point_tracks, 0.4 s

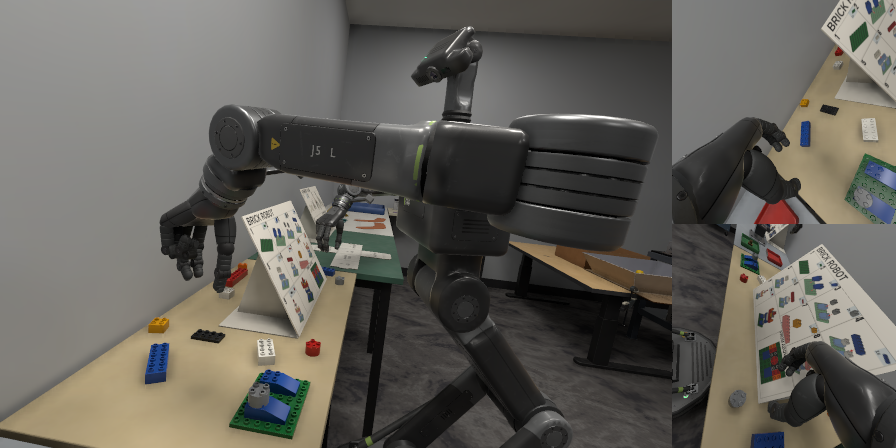R -17 77 1145, -6 99 13, -62 6 -78, 47, tips 15 16 124, 24 77 125, 6 78 125, -10 40 66, -21 39 59. L -188 74 486, -10 98 16, 79 18 -58, 49, tips 15 -14 124, 24 -79 126, 7 -79 125, -10 -40 66, -21 -39 59. Base. Camera 390, 10 -98 -16
0: (332.1, 210.7, 1.129)
1: (336.1, 244.7, 1.171)
2: (323.6, 247.0, 1.119)
3: (0.015, 0.016, 0.124)
4: (0.024, 0.077, 0.125)
5: (0.006, 0.078, 0.125)
6: (-0.010, 0.040, 0.066)
7: (-0.021, 0.039, 0.059)
10: (207.5, 191.6, 0.466)
11: (218.5, 281.5, 0.465)
12: (191.1, 268.5, 0.506)
13: (0.015, -0.014, 0.124)
14: (0.024, -0.079, 0.126)
15: (0.007, -0.079, 0.125)
16: (-0.010, -0.040, 0.066)
17: (-0.021, -0.039, 0.059)
base: (0.000, 0.000, 0.000)

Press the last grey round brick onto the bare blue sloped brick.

0: (341.6, 233.1, 1.133)
1: (345.1, 266.1, 1.176)
2: (331.3, 269.0, 1.127)
3: (0.015, 0.015, 0.124)
4: (0.024, 0.078, 0.125)
7: (-0.021, 0.039, 0.060)
10: (207.8, 192.1, 0.466)
11: (218.9, 281.9, 0.465)
12: (191.5, 269.0, 0.506)
13: (0.015, -0.015, 0.124)
14: (0.024, -0.078, 0.125)
16: (-0.010, -0.040, 0.065)
